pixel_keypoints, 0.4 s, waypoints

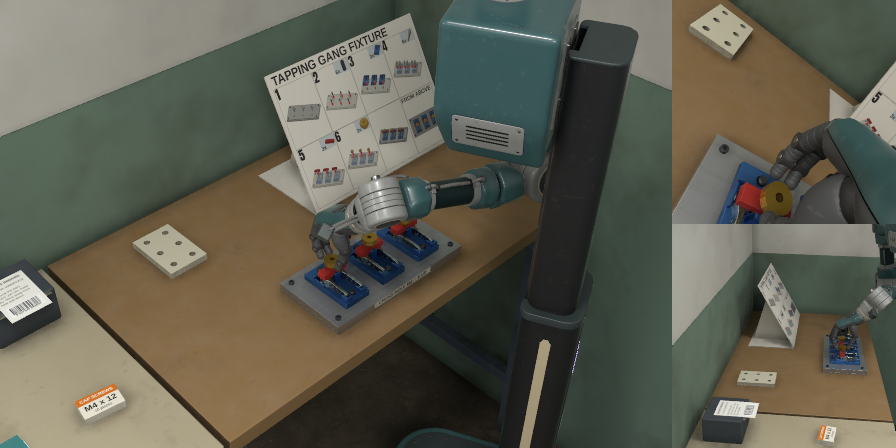R -8 61 1648, -4 75 66, -61 -54 58, 27, tips 16 25 124, 24 68 125, 6 67 125, -10 43 56, -22 42 51. Base. Camera 1159, 0 -78 -62

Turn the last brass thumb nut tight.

R499470503511548509481547491t500500500i500500500m500503500r500500500l500500500 B500500500
